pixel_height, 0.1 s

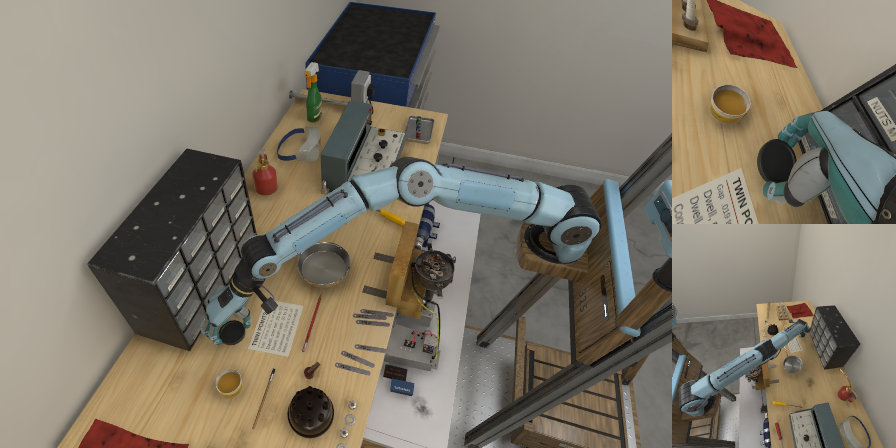R -260 982 535, 0 100 0, -88 0 -48, 59, tips 15 10 125, 24 84 125, 6 84 125, -9 41 58, -21 40 53. Camera 1038, 0 74 67, 100 1 0

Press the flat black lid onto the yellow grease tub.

R229339074500517500485t502531494i498483498m500484497r499501498l500501498
